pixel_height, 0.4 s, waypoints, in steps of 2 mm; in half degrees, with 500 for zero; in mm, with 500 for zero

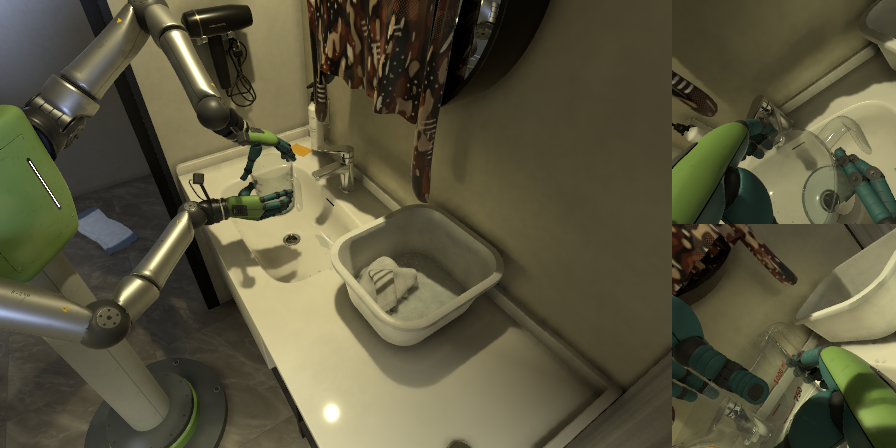R -194 643 859, 48 11 87, 88 -2 -48, 96, tips 13 -13 122, 21 110 123, 4 106 126, -13 104 122, -28 99 105. L -190 587 871, 2 100 3, -80 4 -60, 96, tips 15 31 111, 21 -118 117, 4 -110 123, -12 -105 121, -28 -104 102. Camera 1653, -1 67 74, 100 2 0

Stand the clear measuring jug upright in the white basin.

R270186506500500500495t504551503i500484505m500481501r501492502l500500500 L269168533500500500500t501462515i499527509m500509500r500500501l500499500
